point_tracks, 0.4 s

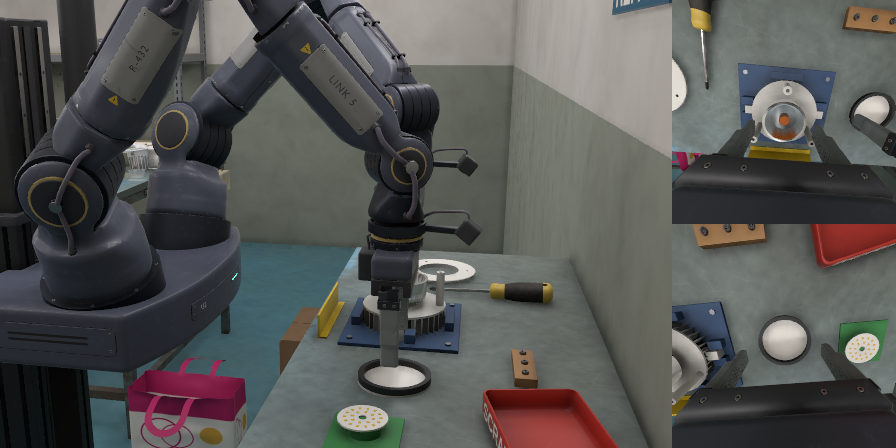R 74 142 906, 0 97 24, -19 24 -95, 105. L 102 53 1078, 0 97 24, -19 24 -95, 82. Base. Camera 415, 0 -97 -24
0: (395.7, 244.3, 0.877)
1: (399.3, 318.3, 0.966)
2: (387.8, 357.3, 0.847)
10: (405.4, 179.1, 1.049)
11: (399.9, 268.5, 1.030)
12: (406.8, 249.1, 1.127)
base: (0.000, 0.000, 0.000)

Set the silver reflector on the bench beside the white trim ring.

0: (395.7, 244.3, 0.877)
1: (399.3, 318.3, 0.966)
2: (387.9, 357.2, 0.847)
10: (404.8, 201.3, 1.057)
11: (399.5, 290.5, 1.037)
12: (406.3, 269.4, 1.134)
